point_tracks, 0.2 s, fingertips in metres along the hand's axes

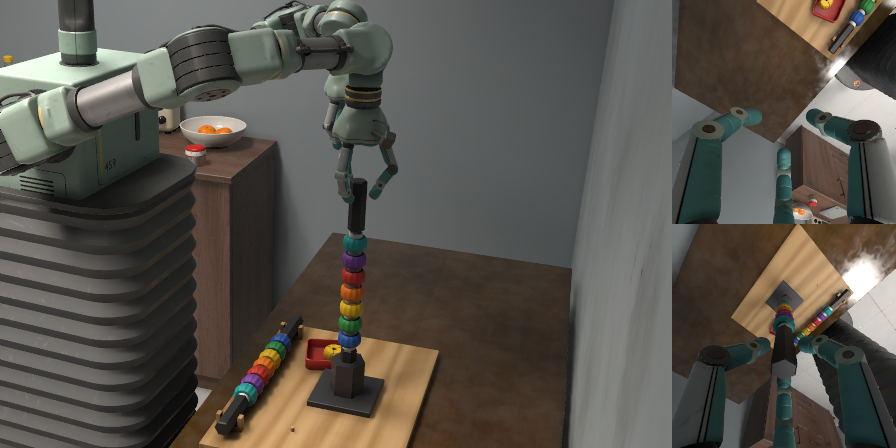R 38 -57 1475, -4 92 38, -100 -6 5, 37, tips 0 -26 146, 23 14 147, -23 13 147. L 29 -180 1793, 6 87 48, -68 39 -63, 58, tips 0 37 147, 32 -19 147, -32 -19 147. Base. Camera 925, 5 -92 -38
0: (360.9, 121.1, 1.429)
1: (374.2, 190.5, 1.473)
2: (340.5, 188.4, 1.476)
3 thumb: (0.000, -0.026, 0.146)
4 index: (0.023, 0.014, 0.147)
5 middle: (-0.023, 0.013, 0.147)
10: (346.0, 80.5, 1.735)
11: (336.2, 142.1, 1.769)
12: (361.4, 129.8, 1.818)
13 thumb: (0.000, 0.037, 0.147)
14 index: (0.032, -0.019, 0.147)
15 middle: (-0.032, -0.019, 0.147)
base: (0.000, 0.000, 0.000)

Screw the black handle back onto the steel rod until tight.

0: (361.1, 121.1, 1.429)
1: (371.0, 186.7, 1.490)
2: (343.4, 192.1, 1.460)
5 middle: (-0.024, 0.014, 0.147)
10: (346.0, 80.5, 1.736)
11: (336.2, 142.1, 1.769)
12: (361.4, 129.8, 1.818)
14 index: (0.032, -0.018, 0.147)
